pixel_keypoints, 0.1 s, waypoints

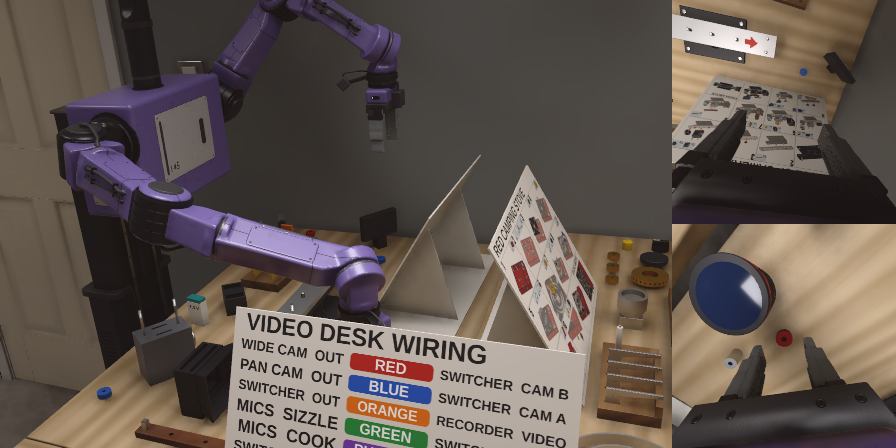R 49 272 1173, 7 93 37, -79 28 -54, 51. L 111 -189 1556, 8 92 37, 38 -37 85, 94. Base. Camera 755, -8 -92 -37

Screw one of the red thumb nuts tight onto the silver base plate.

R524673512544750511512775512 L545295500555364500540385500 B501500500
